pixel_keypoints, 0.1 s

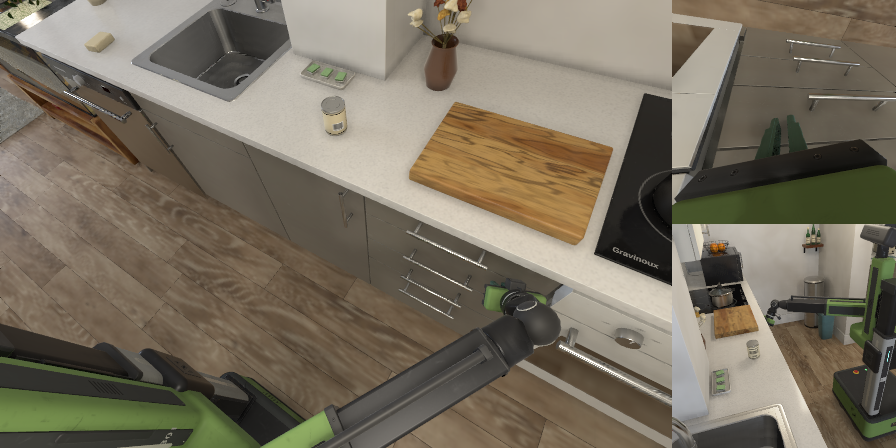R 404 157 831, 22 -6 97, -97 -14 21, 14. Camera 1544, -11 -51 -85

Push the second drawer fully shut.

R672619495668600495650596497
